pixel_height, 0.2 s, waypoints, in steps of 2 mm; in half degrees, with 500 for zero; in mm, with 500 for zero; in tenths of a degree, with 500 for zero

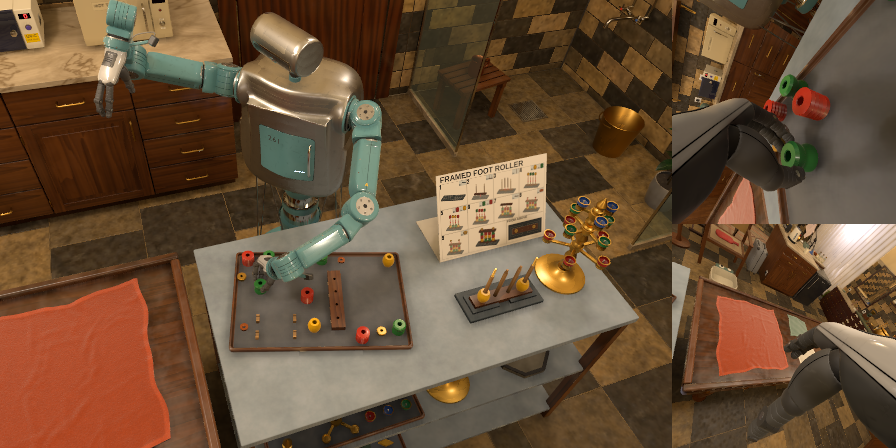R -526 966 1266, 0 100 0, -35 0 -94, 96, tips 15 -12 123, 21 106 124, 4 106 125. L -135 1433 1011, -32 94 -14, 39 0 -92, 32, tips 15 -22 124, 24 -69 126, 6 -69 126. Base. Camera 2281, 5 75 66, 100 -7 0

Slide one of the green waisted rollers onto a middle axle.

R119100657 L260281425501498500485t502486497i499507499m500508498 B500500500
